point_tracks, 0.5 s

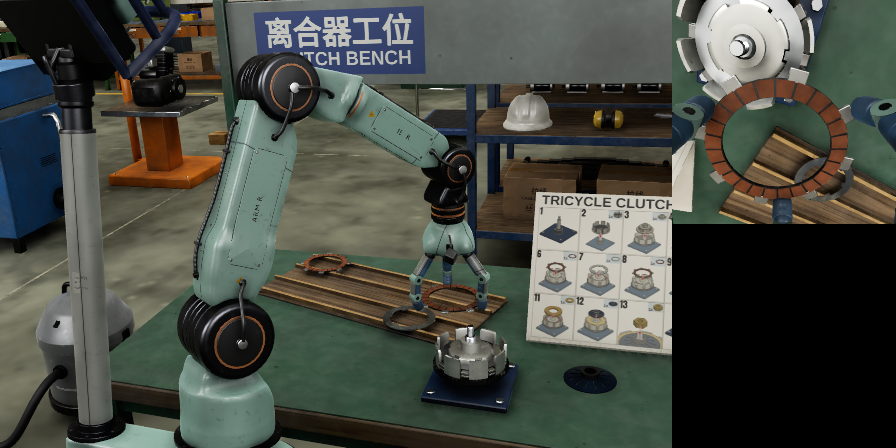R 207 130 1424, 6 94 35, -82 -16 55, 111, tips 0 -65 147, 55 31 147, -55 30 147. Base. Camera 772, -7 -94 -34
0: (447.2, 233.2, 1.382)
1: (480.6, 301.4, 1.387)
2: (416.3, 286.7, 1.460)
3: (0.000, -0.065, 0.147)
4: (0.055, 0.031, 0.147)
5: (-0.055, 0.030, 0.147)
base: (0.000, 0.000, 0.000)

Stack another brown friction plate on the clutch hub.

0: (466.3, 265.5, 1.325)
1: (497.6, 335.4, 1.334)
2: (437.0, 320.6, 1.399)
3: (0.000, -0.062, 0.148)
4: (0.049, 0.028, 0.147)
5: (-0.049, 0.027, 0.148)
